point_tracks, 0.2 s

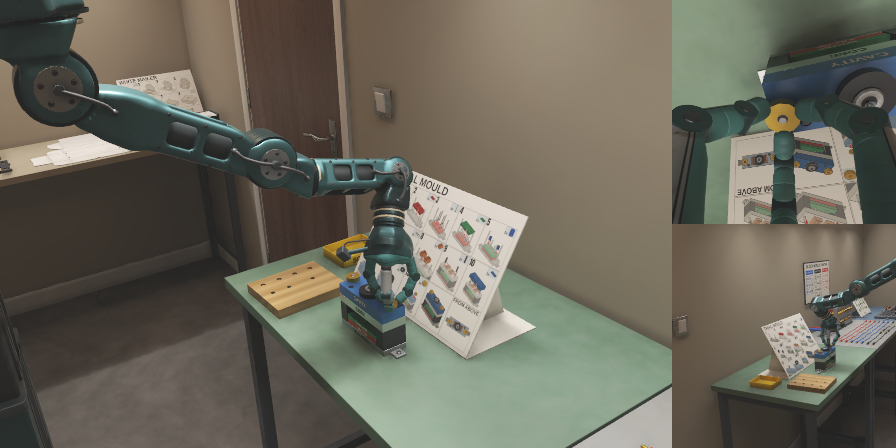R 107 149 1232, 7 92 40, 20 -40 89, 22, tips 0 -22 151, 17 10 150, -16 9 150. Base. Camera 746, -7 -92 -39
0: (387.6, 243.4, 1.184)
1: (388.3, 304.2, 1.213)
2: (391.0, 293.2, 1.251)
3: (0.000, -0.022, 0.151)
4: (0.017, 0.010, 0.150)
5: (-0.016, 0.009, 0.150)
base: (0.000, 0.000, 0.000)

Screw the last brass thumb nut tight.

0: (386.8, 243.3, 1.183)
1: (388.1, 302.3, 1.218)
2: (389.8, 294.9, 1.243)
3: (0.000, -0.018, 0.149)
4: (0.011, 0.006, 0.147)
5: (-0.011, 0.006, 0.148)
base: (0.000, 0.000, 0.001)
